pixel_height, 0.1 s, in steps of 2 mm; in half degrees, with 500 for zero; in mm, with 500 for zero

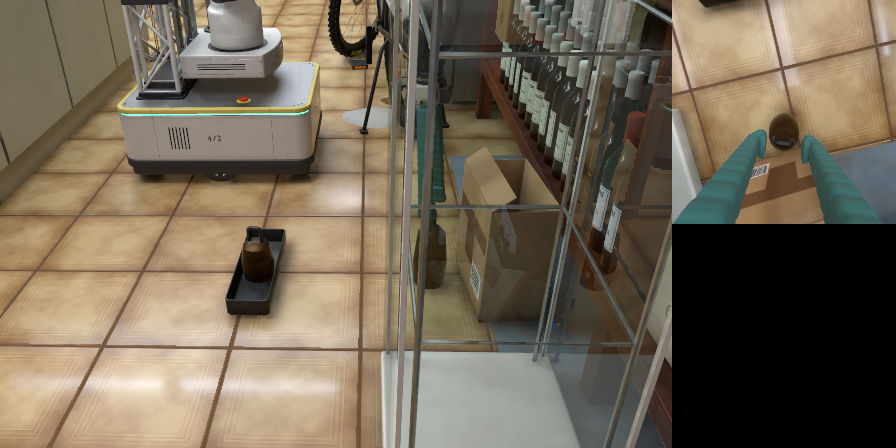R 221 767 1364, 7 100 -3, 38 0 92, 66. Camera 1009, -1 52 86, 100 2 0

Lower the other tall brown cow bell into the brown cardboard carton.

R431208110500500500500
